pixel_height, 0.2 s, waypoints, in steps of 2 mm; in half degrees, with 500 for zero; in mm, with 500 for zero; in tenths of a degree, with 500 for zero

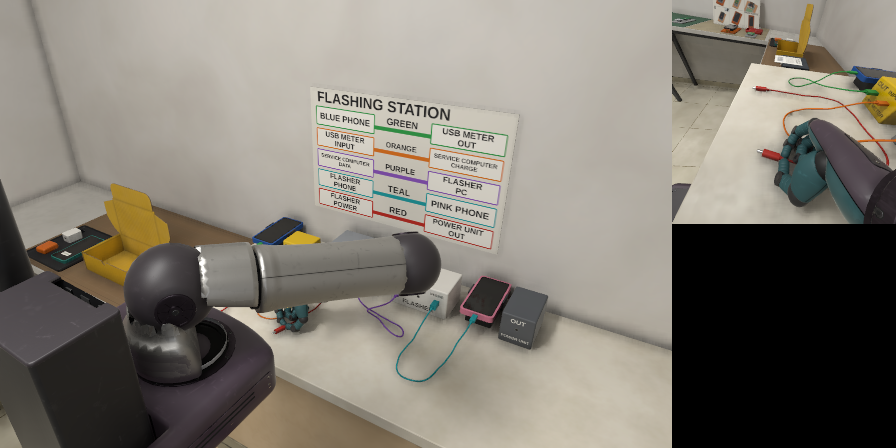R -135 798 948, -33 89 -31, -64 3 77, 0, tips 18 39 105, 20 54 107, 7 43 71, -10 40 63, -21 39 57. Base. Camera 1723, -1 47 88, 100 2 0

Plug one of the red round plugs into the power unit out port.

R284327466500500500500t501508496i500493497m500500498r500500498l501500498 B500500500
